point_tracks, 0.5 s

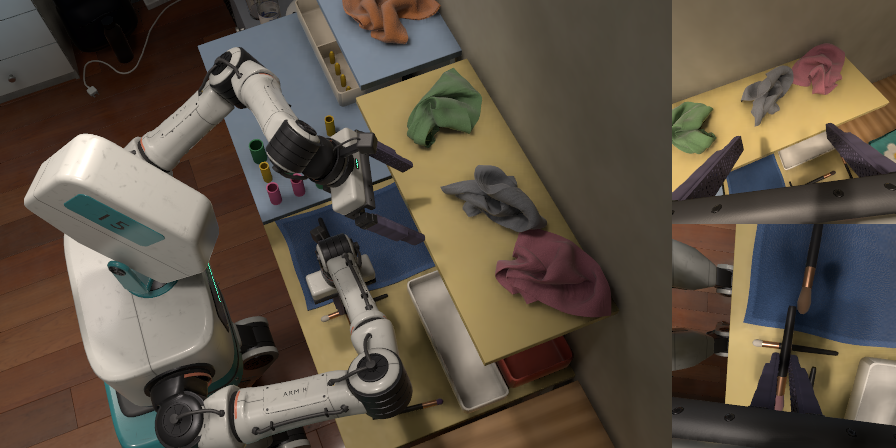R 22 175 1556, 8 47 88, 94 -34 9, 15. L 120 -38 1202, 70 28 66, 9 88 -47, 128. Base. Camera 1515, -9 -47 -88
0: (340.9, 282.5, 1.451)
1: (337.4, 307.8, 1.555)
2: (352.9, 302.1, 1.558)
10: (358.4, 176.5, 1.124)
11: (414.3, 239.8, 1.168)
12: (401.9, 162.1, 1.237)
base: (0.000, 0.000, 0.000)

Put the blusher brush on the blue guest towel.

0: (339.4, 239.9, 1.501)
1: (336.9, 266.7, 1.605)
2: (350.6, 261.7, 1.608)
10: (358.4, 176.5, 1.124)
11: (414.3, 239.7, 1.168)
12: (401.9, 162.2, 1.237)
